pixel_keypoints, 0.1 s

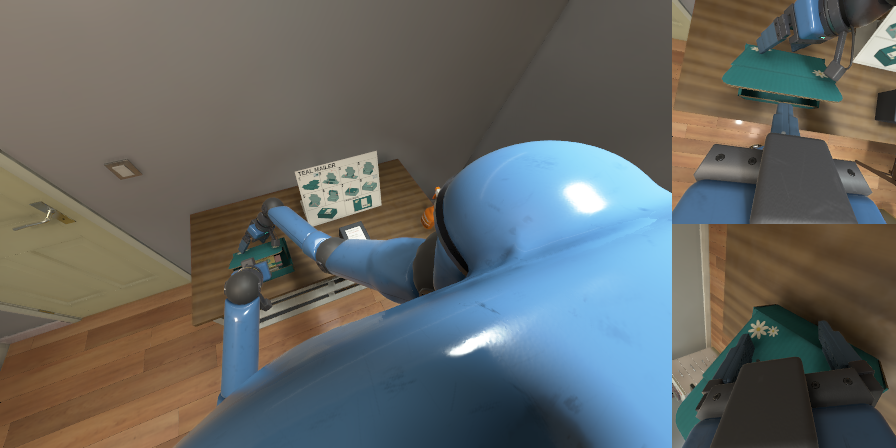R -339 83 910, -54 62 58, 50 -32 81, 94. L -257 144 730, -20 -1 98, 93 -30 19, 0. Base. Camera 907, 0 -54 -84

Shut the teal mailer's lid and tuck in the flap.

R427502500405537500427521500 L417570508426557507420560507 B500500500
